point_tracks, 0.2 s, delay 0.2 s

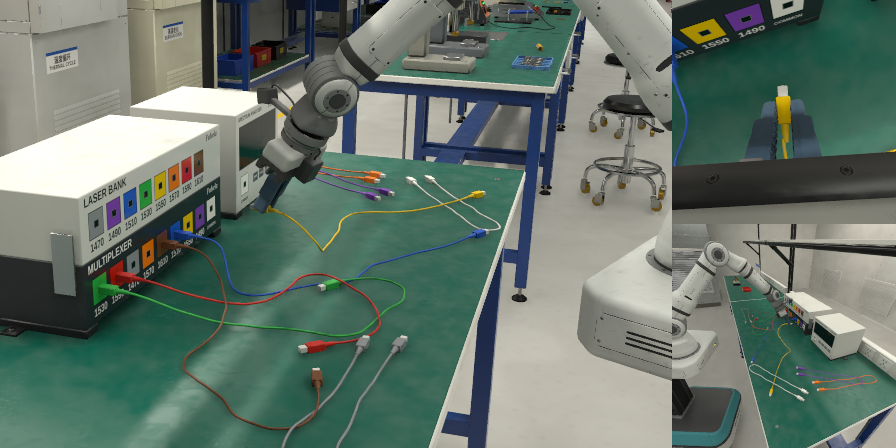R -110 -34 1446, -46 73 50, 48 -27 83, 11. Base. Camera 521, 3 -95 -32
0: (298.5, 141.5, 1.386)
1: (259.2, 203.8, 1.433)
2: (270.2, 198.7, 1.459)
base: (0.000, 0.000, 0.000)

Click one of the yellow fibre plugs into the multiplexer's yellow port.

0: (254.5, 155.1, 1.371)
1: (215.1, 218.9, 1.411)
2: (220.5, 215.0, 1.430)
